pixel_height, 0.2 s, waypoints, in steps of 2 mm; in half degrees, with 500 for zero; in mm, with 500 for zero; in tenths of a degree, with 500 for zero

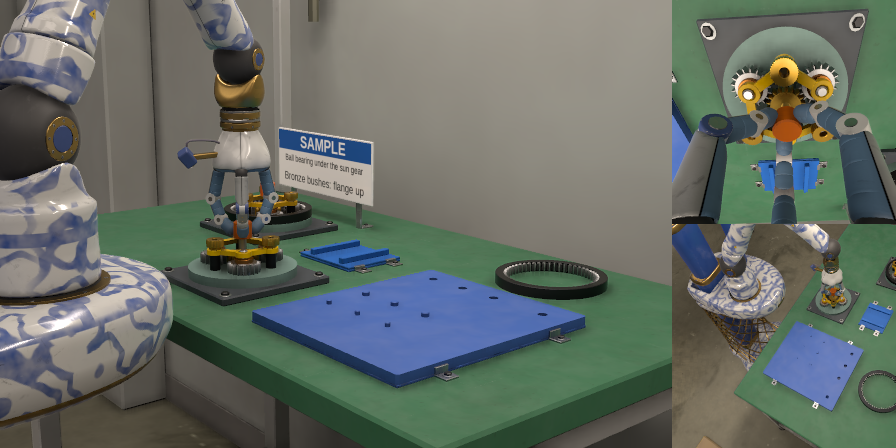R -141 318 1395, 0 100 1, -9 -1 100, 20, tips 0 -15 144, 18 9 145, -17 10 145. Base. Camera 1223, 0 22 98, 100 0 0

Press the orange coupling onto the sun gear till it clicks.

R242230450499501500499t500526484i464481473m535479472 B500500500
